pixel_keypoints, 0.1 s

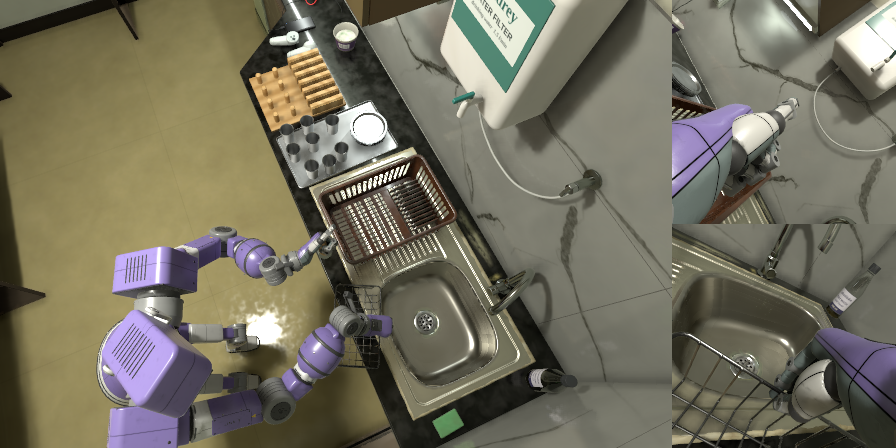R 144 332 1334, 7 33 94, 99 5 -9, 0, tips 15 44 123, 24 52 125, 6 50 124, -10 40 63. L 23 76 1204, 97 19 -15, -23 93 -29, 0, tips 65 -95 80, 22 -40 60, 5 -39 60, -12 -37 51. Base. Camera 2293, -2 -35 -94

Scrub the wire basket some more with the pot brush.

R544643499539648499545649499t502513495i498492497m499494497r500500498 L468525500t499499500i500497497m500496496r500498498 B500500500
